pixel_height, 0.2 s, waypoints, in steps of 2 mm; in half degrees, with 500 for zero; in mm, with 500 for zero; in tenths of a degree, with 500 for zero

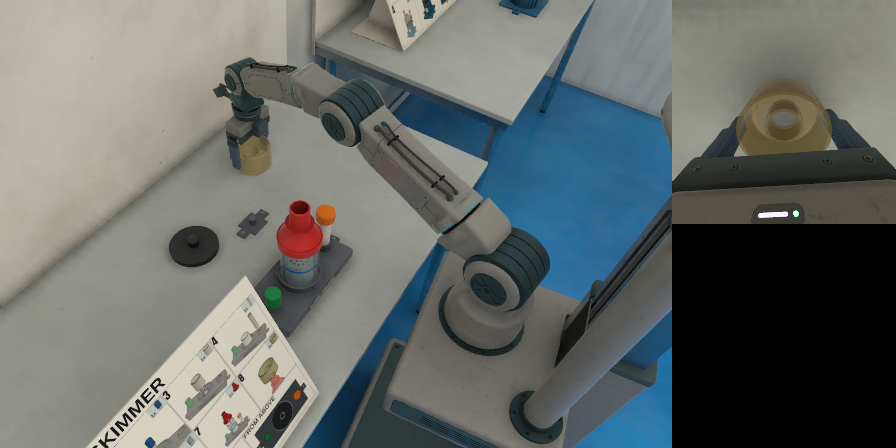R -165 946 1015, 0 100 -1, 54 1 84, 99. Base. Camera 1739, 4 77 64, 100 -6 0

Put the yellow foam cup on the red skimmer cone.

R250151396500500500490 B500500500
